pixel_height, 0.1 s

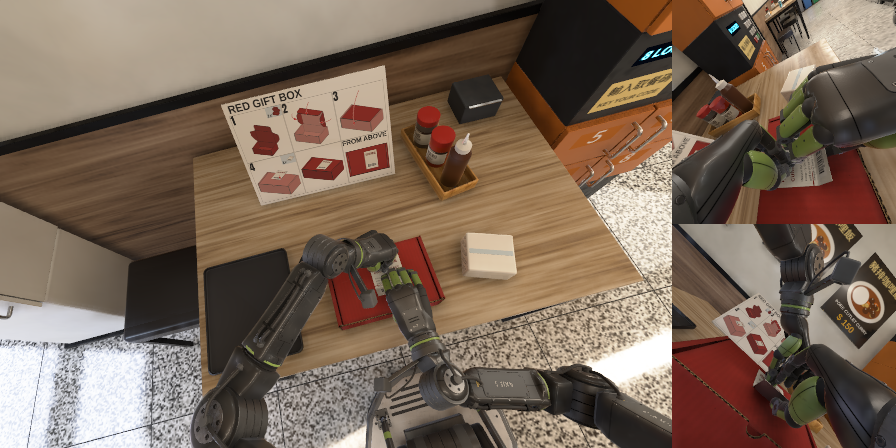R 50 686 161, -12 73 67, -31 -67 67, 23, tips 15 25 124, 21 64 125, 4 63 125, -13 64 122, -28 66 109. L 33 703 207, 6 100 -7, -83 1 -56, 0, tips 13 -44 123, 22 -48 125, 4 -49 123, -13 -50 121, -27 -53 110. Base. Camera 796, -10 90 42, 99 11 0

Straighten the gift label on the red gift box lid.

R391286108500500500504t500495501i500499500m500500501r500499500l500501500 L380268085498500500500t503484495i498506497m500501500r500499501l500500500
